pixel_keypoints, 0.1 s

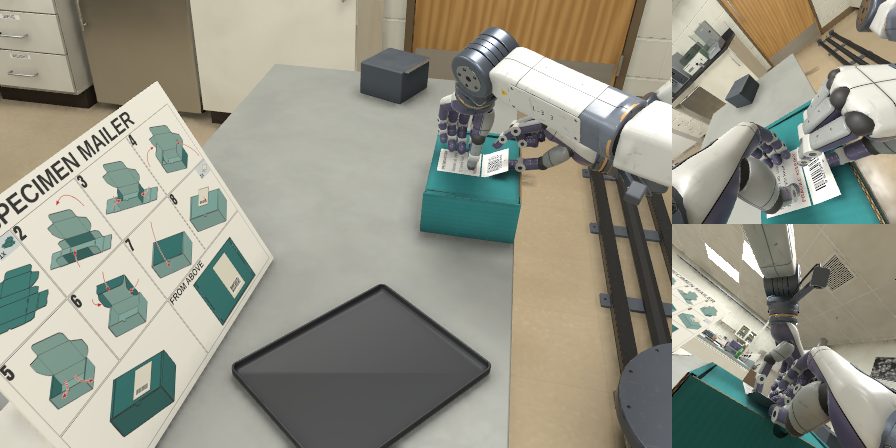R 271 -116 1035, -84 25 48, -46 -80 -39, 13, tips 15 25 124, 16 63 125, 7 43 73, -10 41 63, -22 40 57. L 221 -115 1058, -1 82 57, -6 57 -82, 34, tips 15 -22 124, 21 -71 125, 4 -70 125, -13 -72 122, -28 -74 109. Base. Camera 1374, 0 -82 -57

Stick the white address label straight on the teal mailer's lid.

R738342494672405499661377500t500499499i499503500m500500501r500500501l500500501 L641297503633410505630388501t500498500i500500500m500499501l500500500 B500500500
